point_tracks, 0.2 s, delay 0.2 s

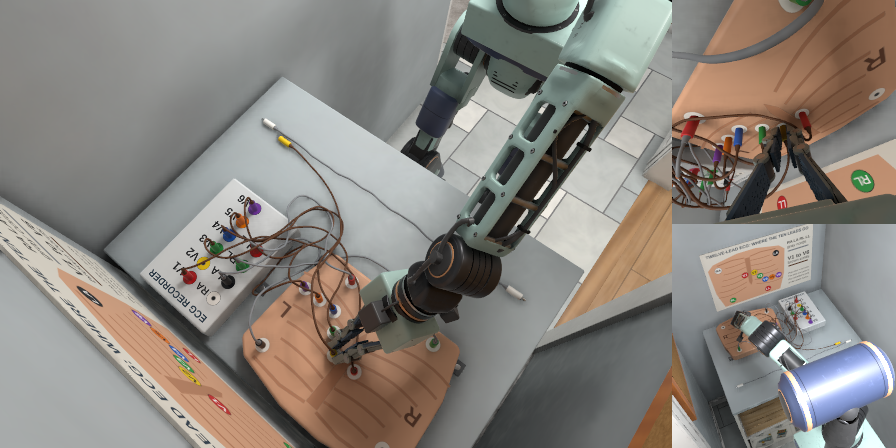R 10 199 740, -50 53 69, 36 84 -40, 10. Base. Camera 828, -5 -39 -92
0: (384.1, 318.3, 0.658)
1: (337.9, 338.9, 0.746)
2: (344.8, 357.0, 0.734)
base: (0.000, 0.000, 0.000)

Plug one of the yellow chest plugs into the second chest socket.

0: (383.1, 318.8, 0.658)
1: (339.0, 341.7, 0.746)
2: (343.6, 353.6, 0.738)
